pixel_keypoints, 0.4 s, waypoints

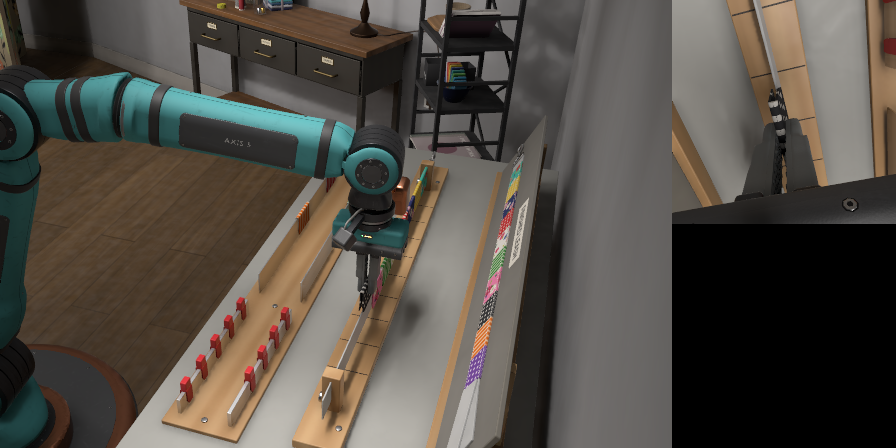R 51 97 1156, -3 85 53, -96 -18 24, 6. Camera 799, 2 -85 -53

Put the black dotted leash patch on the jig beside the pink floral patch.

R533514512536607512523603510
